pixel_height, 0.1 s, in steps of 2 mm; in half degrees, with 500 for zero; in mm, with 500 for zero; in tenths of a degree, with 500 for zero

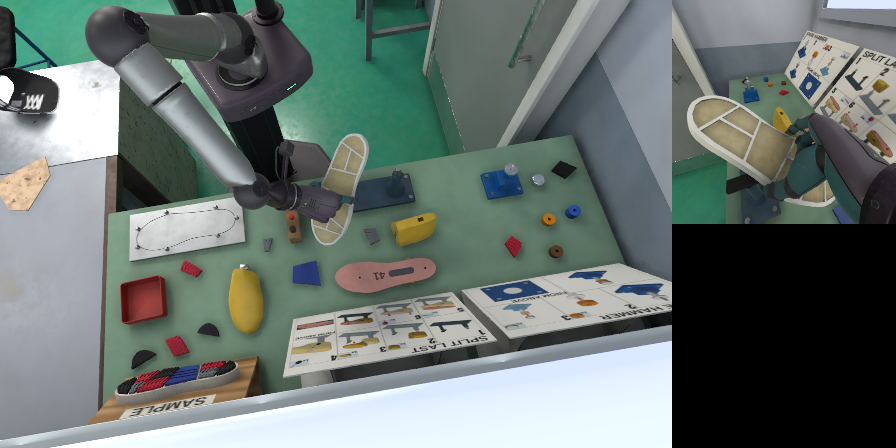R -54 953 439, 27 82 51, 89 -1 -45, 56, tips 15 -2 124, 15 94 125, 6 45 62, -10 42 56, -22 42 50. Base. Camera 1999, -5 93 35, 100 6 0

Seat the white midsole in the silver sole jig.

R302195517501519500485t501529500i501471500m500500500r500500500l500500500 B500500500
